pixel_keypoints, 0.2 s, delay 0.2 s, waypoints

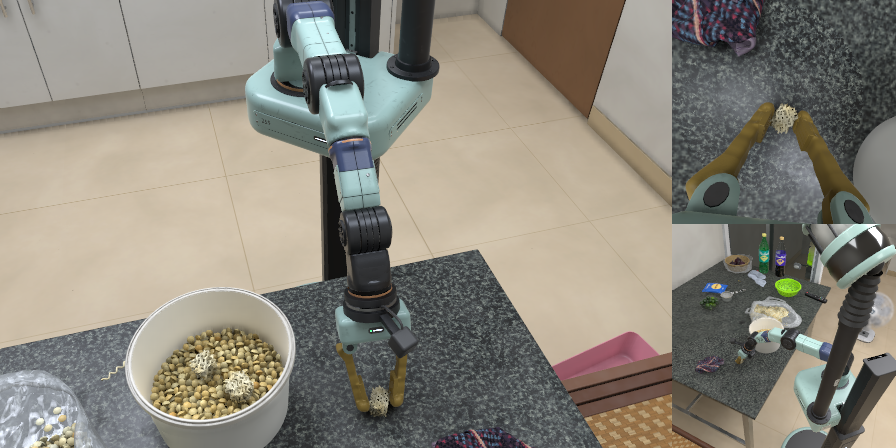R 55 219 818, 9 95 31, -99 12 -9, 26. Camera 1520, 0 -73 -68

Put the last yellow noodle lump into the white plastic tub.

R523597474547723475515731475
